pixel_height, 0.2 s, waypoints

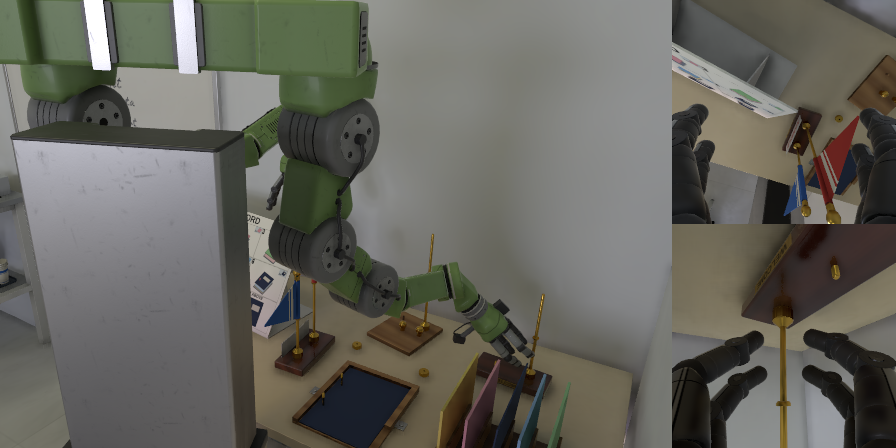R 435 723 1066, 72 70 -1, 0 1 100, 33, tips 18 -24 146, 18 25 147, -18 25 146, -18 -24 147. L -90 482 1363, 0 100 0, 98 0 -17, 126, tips 18 74 147, 18 -74 147, -18 -74 147, -18 74 147. Base. Camera 815, 1 36 93, 100 -2 0

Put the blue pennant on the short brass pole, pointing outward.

R518350093500500500518t500486503i500515503m500515503r500485503 L297205333500500500500 B500500500
